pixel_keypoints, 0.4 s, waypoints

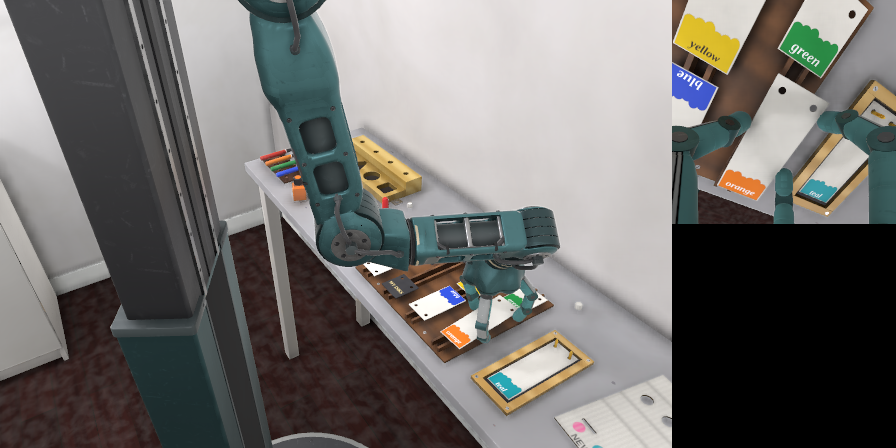R 276 164 968, 15 79 59, 52 45 -73, 70, tips 0 -43 153, 38 22 152, -38 22 153. Base. Camera 752, -5 -81 -58

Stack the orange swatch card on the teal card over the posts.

R668576453659629458696670455t500502500i499500500m501499500 B500500500
